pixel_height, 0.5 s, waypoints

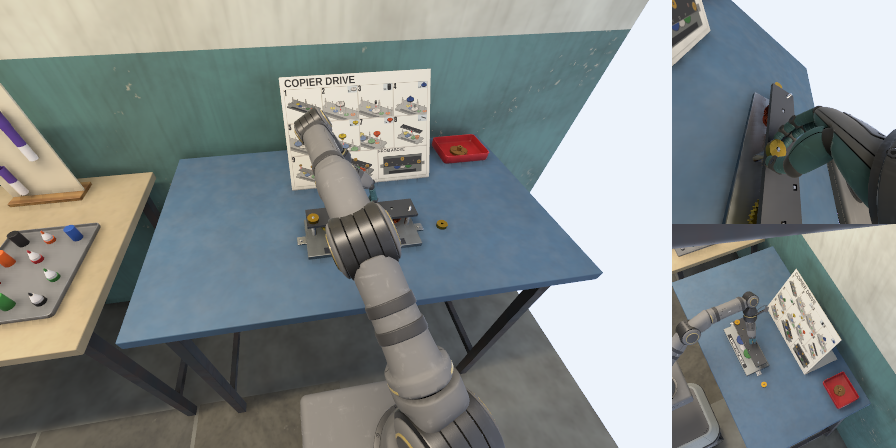R 57 499 543, 0 100 1, 95 1 -32, 22, tips 14 22 104, 21 56 105, 5 57 105. Base. Head -9 47. Camera 573, 0 73 69, 100 0 0

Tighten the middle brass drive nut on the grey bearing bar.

R358202075501387500511t500495500i499507499m500504500 B500500500
